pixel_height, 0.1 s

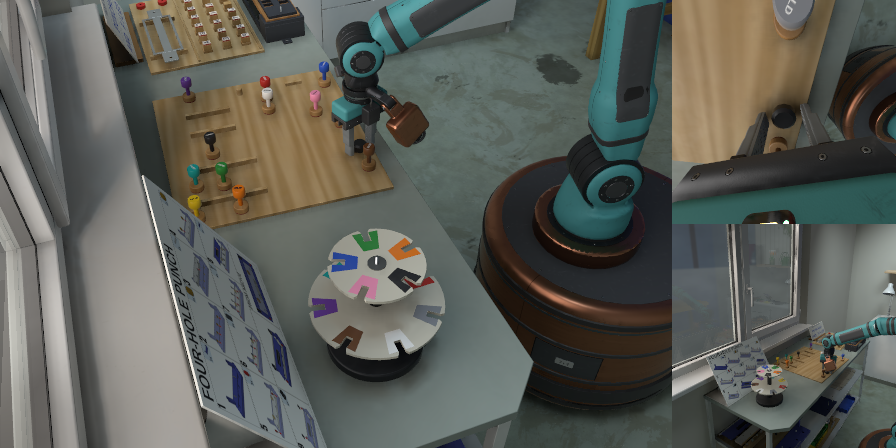R 30 930 1188, 0 100 0, 78 0 63, 46. Camera 956, -2 70 71, 100 2 0

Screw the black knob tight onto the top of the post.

R359144023500500500463
